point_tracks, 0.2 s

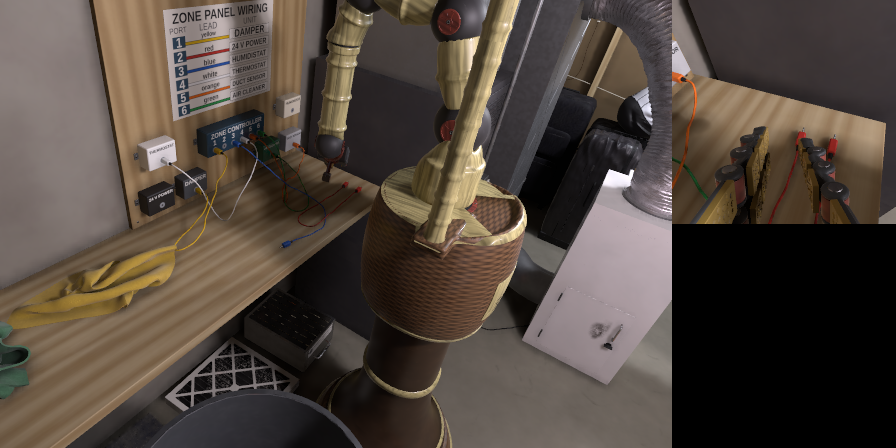R 5 -212 1566, 8 5 100, 97 21 -9, 28. Base. Camera 1738, 12 -81 -58
0: (333.4, 154.3, 1.447)
1: (329.7, 160.0, 1.569)
2: (343.2, 162.8, 1.564)
base: (0.000, 0.000, 0.000)

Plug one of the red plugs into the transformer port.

0: (339.8, 157.4, 1.482)
1: (340.4, 163.3, 1.605)
2: (353.1, 166.9, 1.594)
